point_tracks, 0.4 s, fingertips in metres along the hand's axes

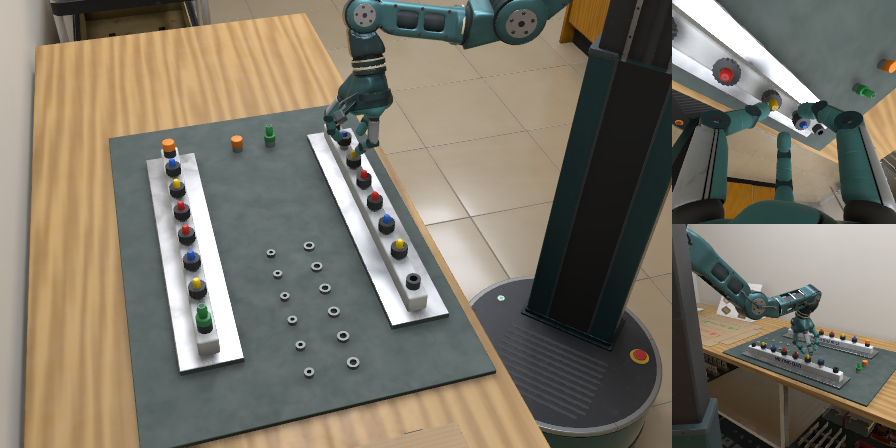R 33 -166 1443, -19 60 78, -44 -76 48, 39, tips 0 -28 153, 24 14 153, -24 14 153. Base. Camera 1804, 0 -75 -66
0: (366.2, 89.6, 1.350)
1: (359.4, 147.0, 1.429)
2: (345.3, 125.1, 1.457)
3 thumb: (0.000, -0.028, 0.153)
4 index: (0.024, 0.014, 0.153)
5 middle: (-0.024, 0.014, 0.153)
base: (0.000, 0.000, 0.000)

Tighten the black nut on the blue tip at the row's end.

0: (380.2, 84.1, 1.380)
1: (363.6, 138.4, 1.460)
2: (337.3, 122.9, 1.454)
5 middle: (-0.024, 0.014, 0.152)
